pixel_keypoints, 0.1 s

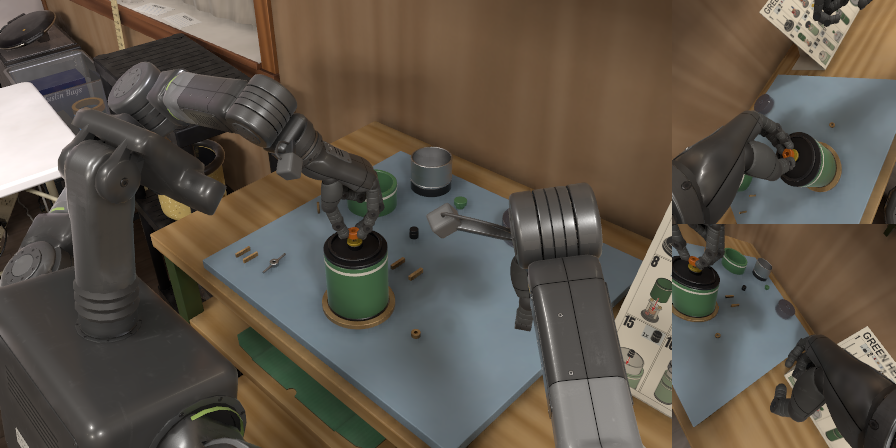R 222 98 796, 5 81 58, 33 -57 75, 16, tips 17 25 106, 17 69 108, 6 44 74, -10 40 66, -21 39 59. L 24 6 977, 7 81 59, -98 17 -12, 9, tips 15 -34 125, 24 -57 125, 7 -58 126, -10 -43 56, -22 -42 51. Base. Camera 745, -6 -81 -59

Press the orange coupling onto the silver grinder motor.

R700500500686641498690607502t500500500i500500500m500500500r500500500l500500500 L512398500510507501524504500t502484495i498507498m499509496r500500500l500500500 B500500500
